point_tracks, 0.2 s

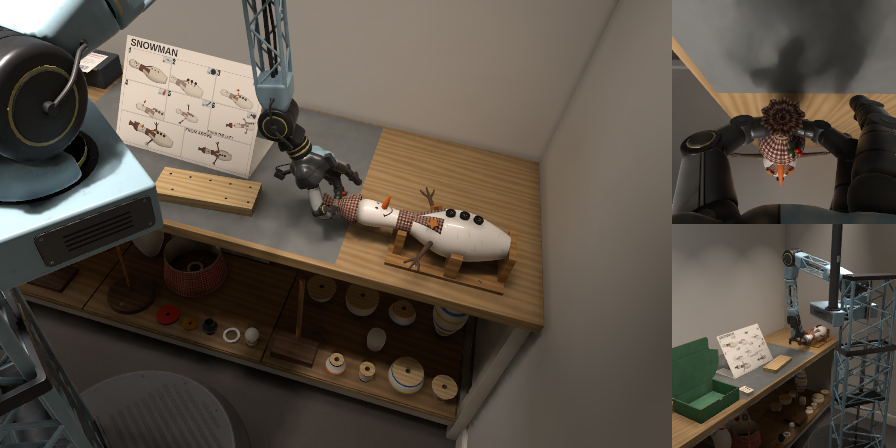R 3 -46 1285, 47 69 56, 26 -71 65, 20, tips 0 -25 158, 30 94 176, 0 18 160, -30 94 177. Base. Camera 961, 10 -70 -71
0: (312.7, 169.4, 1.218)
1: (334.1, 210.3, 1.272)
2: (338.2, 199.5, 1.298)
3: (0.000, -0.025, 0.158)
4: (0.030, 0.094, 0.176)
5: (0.000, 0.018, 0.160)
6: (-0.030, 0.094, 0.177)
base: (0.000, 0.000, 0.000)

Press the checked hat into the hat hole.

0: (317.0, 170.2, 1.216)
1: (339.1, 209.1, 1.275)
2: (341.6, 202.3, 1.291)
3: (0.000, -0.019, 0.155)
4: (0.030, 0.094, 0.177)
5: (0.000, 0.009, 0.156)
